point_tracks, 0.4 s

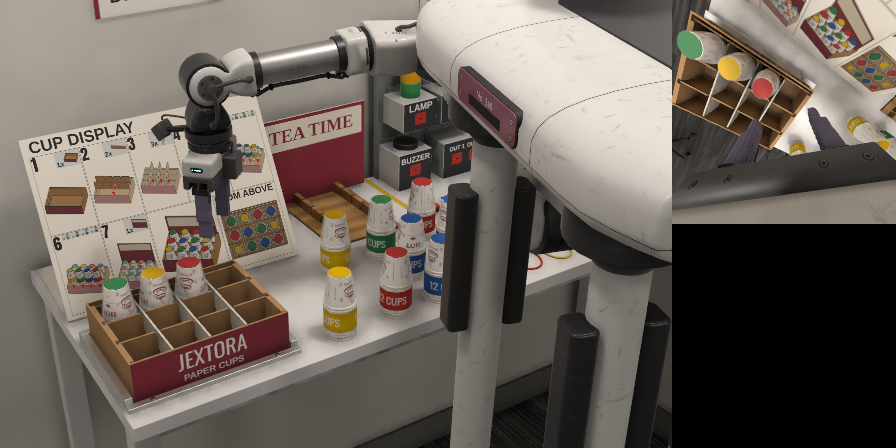R -186 -8 1496, 0 88 47, 24 -46 86, 65. Base. Camera 869, -1 -88 -47
0: (208.6, 145.7, 1.440)
1: (204.0, 230.3, 1.460)
2: (223.0, 205.4, 1.532)
base: (0.000, 0.000, 0.000)

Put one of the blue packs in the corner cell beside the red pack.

0: (273.6, 126.0, 1.470)
1: (268.4, 209.3, 1.489)
2: (284.2, 185.9, 1.562)
